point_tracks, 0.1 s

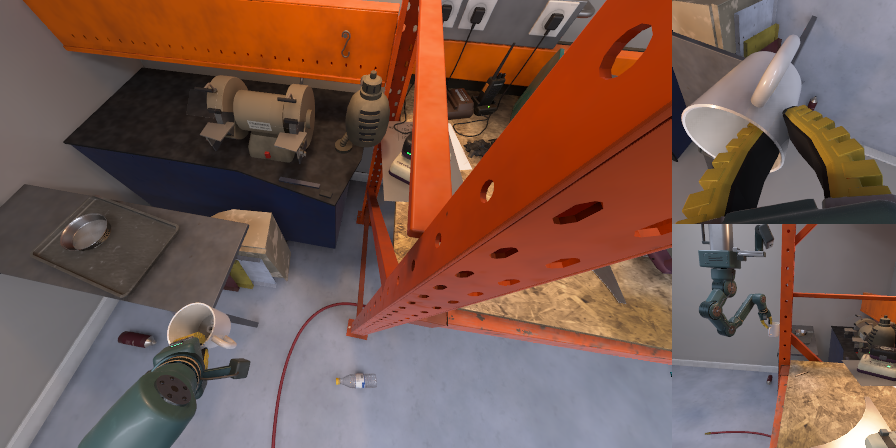R -272 247 447, -33 19 92, 26 96 -10, 2. Base. Head 10 62. Camera 772, 0 -47 -88
0: (179.1, 373.4, 0.337)
1: (196.5, 342.0, 0.449)
2: (198.7, 353.2, 0.446)
base: (0.000, 0.000, 0.000)
head: (0.176, 1.084)

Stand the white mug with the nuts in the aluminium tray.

0: (178.6, 373.4, 0.336)
1: (196.1, 342.0, 0.448)
2: (198.3, 352.5, 0.446)
base: (0.002, 0.063, 0.002)
